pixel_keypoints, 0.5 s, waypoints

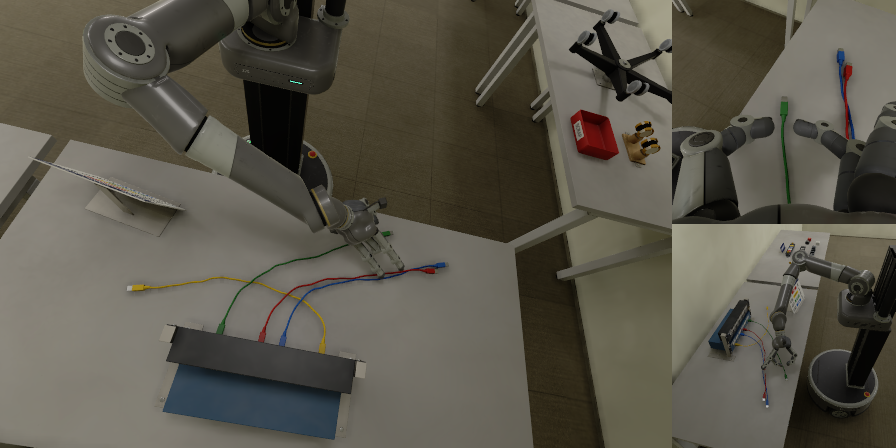R 121 14 862, 58 16 80, 25 90 -37, 23, tips 0 -24 158, 30 124 157, 0 22 160, -30 125 157. Base. Camera 820, 18 -40 -90

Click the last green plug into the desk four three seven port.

R528498551546500546551522539t500500500i500500500m500501500r500500500
